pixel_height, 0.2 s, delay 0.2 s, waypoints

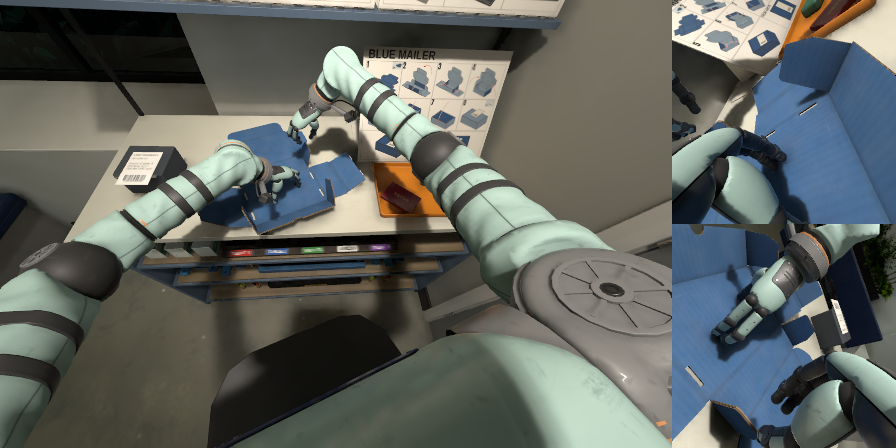R -64 432 538, -3 96 29, -92 9 -38, 22, tips 13 22 104, 18 56 105, 3 57 105. L -113 517 407, 0 100 1, -65 1 -76, 73, tips 12 2 105, 18 -83 105, 3 -83 105. Base. Camera 531, 5 86 51, 100 -6 0

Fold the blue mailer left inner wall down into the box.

R304146059500500500501t499500500i500500500m500500500 L285193008499500501502t501502499i500500500m500500501 B500500500
